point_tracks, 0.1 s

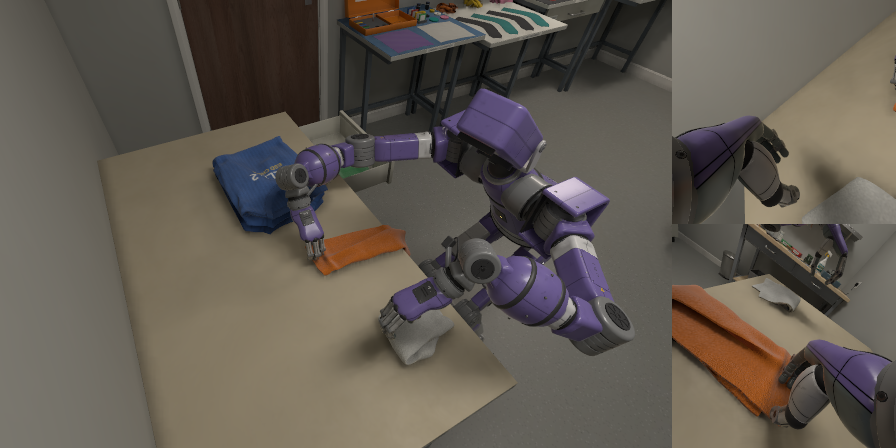R -64 70 1134, -2 68 73, 44 66 -61, 34, tips 15 23 124, 21 71 125, 4 71 125, -12 73 122. L 138 211 835, -15 71 69, 93 -13 34, 43, tips 15 -18 124, 21 -76 126, 4 -76 126, -13 -76 122. Base. Camera 1697, 2 -69 -73
0: (312.2, 218.6, 1.047)
1: (309.6, 240.6, 1.151)
2: (316.9, 253.3, 1.118)
3: (0.015, 0.023, 0.124)
4: (0.021, 0.071, 0.125)
5: (0.004, 0.071, 0.125)
6: (-0.012, 0.073, 0.122)
10: (414.7, 287.2, 0.752)
11: (411.2, 317.2, 0.845)
12: (385.6, 323.4, 0.824)
13: (0.015, -0.018, 0.124)
14: (0.021, -0.076, 0.126)
15: (0.004, -0.076, 0.126)
16: (-0.013, -0.076, 0.122)
base: (0.000, 0.000, 0.000)

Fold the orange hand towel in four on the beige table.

0: (312.2, 219.1, 1.048)
1: (309.6, 241.0, 1.152)
2: (316.9, 253.8, 1.119)
3: (0.015, 0.022, 0.124)
4: (0.021, 0.072, 0.125)
10: (414.7, 287.2, 0.752)
11: (411.1, 317.2, 0.845)
12: (385.6, 323.4, 0.824)
16: (-0.013, -0.075, 0.122)
